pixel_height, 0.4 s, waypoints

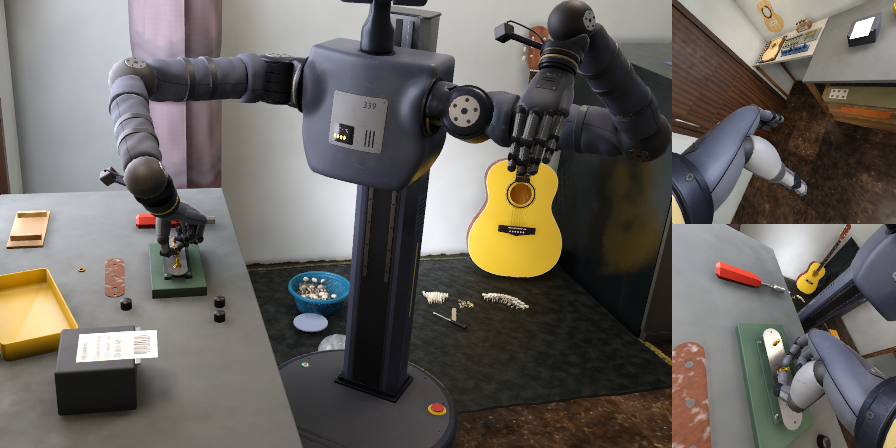R -267 701 1413, -1 100 0, 45 1 89, 2, tips 17 34 106, 18 57 108, 6 45 62, -10 43 56, -22 42 51. L 325 394 1216, 0 100 0, 45 0 89, 96, tips 15 12 123, 21 -106 124, 4 -106 125, -13 -107 122, -28 -104 102. Camera 740, 2 40 92, 100 -6 0

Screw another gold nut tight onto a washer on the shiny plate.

R176255037500601499498t501507496i501494497m500499501r500500500l501500500 L525154346
